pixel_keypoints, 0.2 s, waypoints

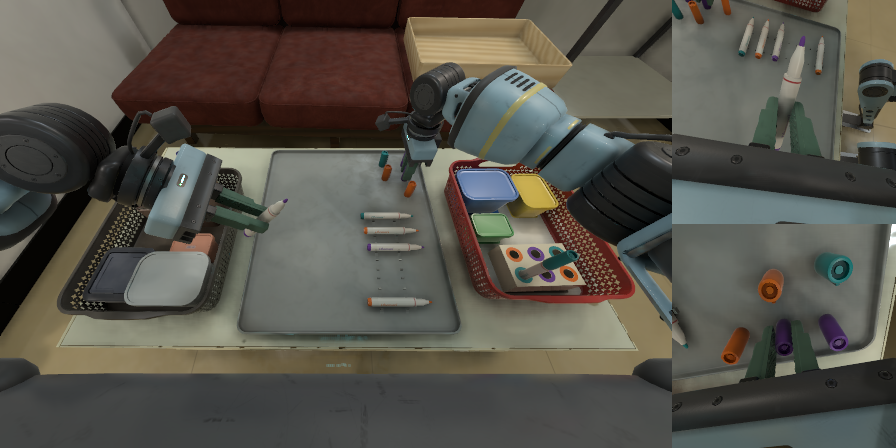R 183 -135 582, 1 51 86, -1 -86 51, 18. L -115 -8 338, 75 32 59, 2 87 -50, 15. Base. Head 0 60. Camera 468, 0 -50 -87

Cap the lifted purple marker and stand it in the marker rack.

R585361493570424503569416487 L329442500423499511424483489 B500500500 E500500
